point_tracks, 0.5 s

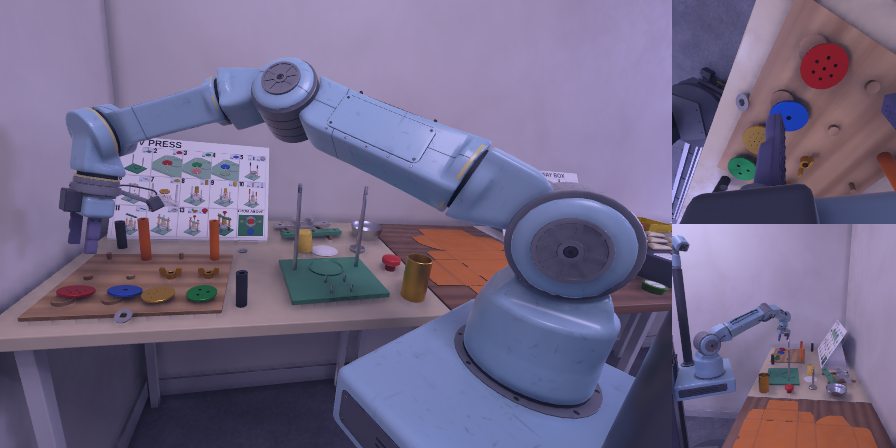R -424 38 530, -17 98 7, -81 -18 56, 72. Base. Camera 351, 10 -95 -30
0: (96.8, 175.6, 0.522)
1: (99.0, 250.9, 0.504)
2: (79.5, 239.4, 0.556)
base: (0.000, 0.000, 0.000)

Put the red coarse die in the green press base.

0: (100.1, 201.0, 0.535)
1: (102.3, 275.3, 0.518)
2: (83.1, 261.8, 0.569)
